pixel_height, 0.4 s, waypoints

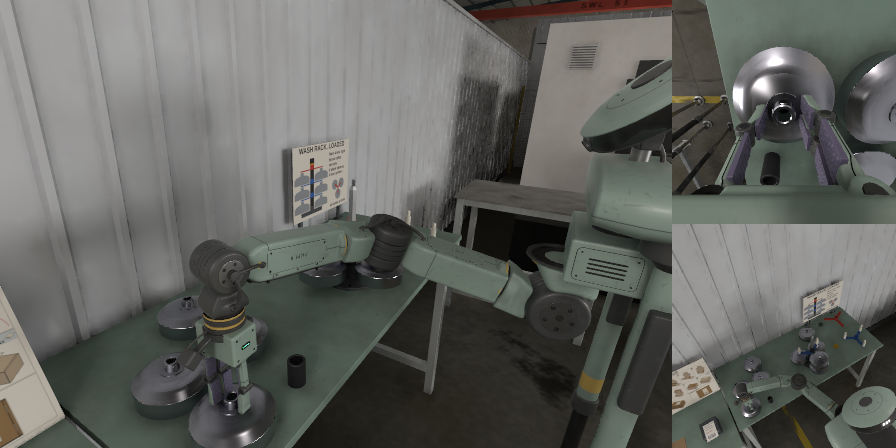R -168 495 503, 0 100 0, -85 0 52, 41. Base. Camera 568, 1 33 94, 100 -2 0

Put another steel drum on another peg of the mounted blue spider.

R231394073500500500473 B500500500
